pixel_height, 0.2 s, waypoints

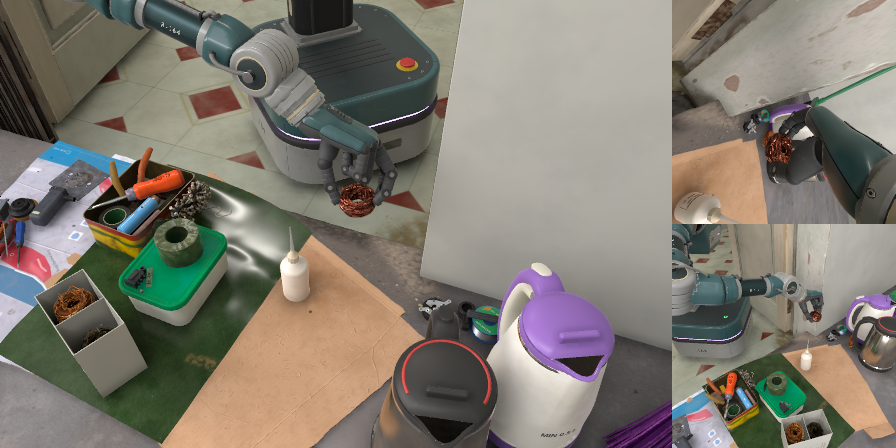R 23 571 579, 8 90 -42, 99 -10 -4, 45, tips 16 19 124, 24 79 125, 6 78 126, -10 43 56, -22 42 51. Camera 785, -1 74 67, 100 1 0

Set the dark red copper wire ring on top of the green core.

R328169243501500500485t499514498i499493499m500493498r500500500l501499501
